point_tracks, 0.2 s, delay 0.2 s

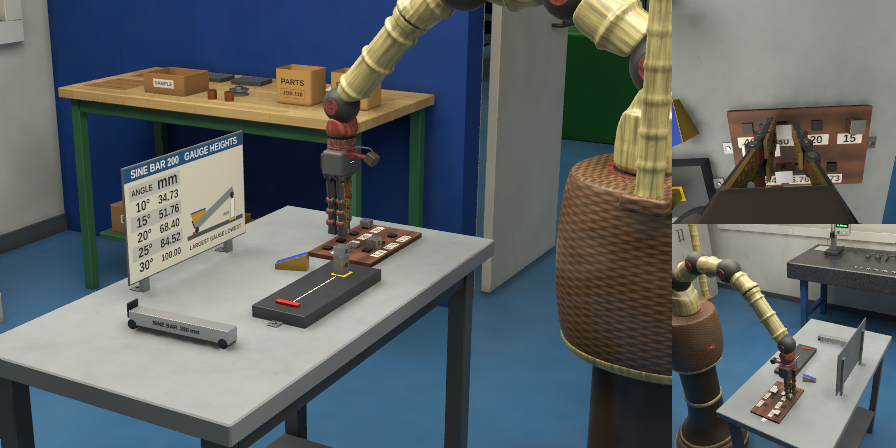R 13 1 2426, 0 95 30, 51 -26 82, 23. Camera 777, 0 -95 -30
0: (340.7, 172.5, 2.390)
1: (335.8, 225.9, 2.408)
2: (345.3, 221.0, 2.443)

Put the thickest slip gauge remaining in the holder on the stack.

0: (341.0, 162.6, 2.310)
1: (336.9, 217.5, 2.331)
2: (344.9, 213.5, 2.360)
